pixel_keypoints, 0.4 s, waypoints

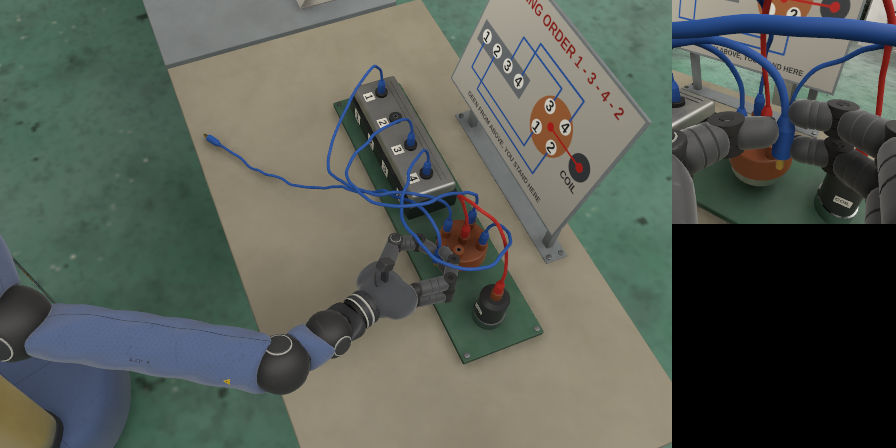R 184 47 1217, 75 -48 45, 66 58 -48, 7, tips 0 -15 157, 15 12 160, -15 15 160. Base. Camera 1251, -1 -52 -85

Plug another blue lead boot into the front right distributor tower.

R572565543620508524627519527t500514492i500487493m500486493 B500500500
